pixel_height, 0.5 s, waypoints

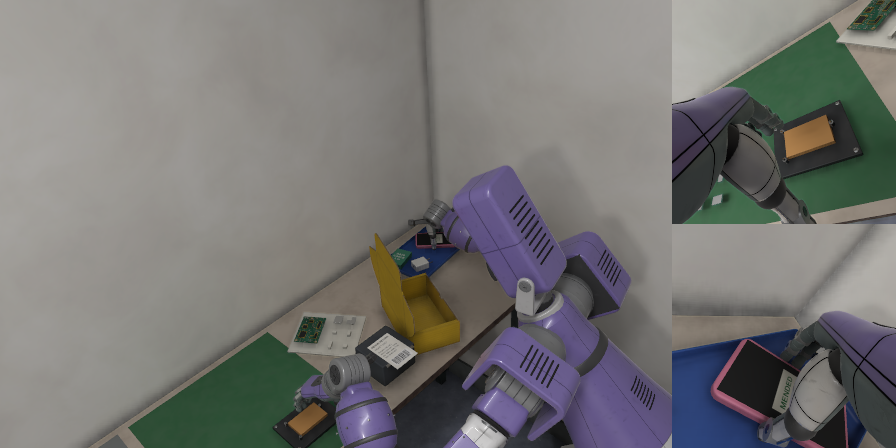R 174 1269 1781, 0 99 11, 11 -11 99, 72, tips 15 5 124, 22 91 126, 4 92 125, -12 89 121. L -176 1176 1001, 0 100 0, 82 0 -57, 96, tips 15 12 123, 21 -106 124, 4 -106 125, -13 -107 122. Base. Camera 1291, -7 55 83, 99 13 0

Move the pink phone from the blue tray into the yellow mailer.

R433239013507501497484t502533496i499481499m500490499r500493500 L325409114500500500500 B500500500
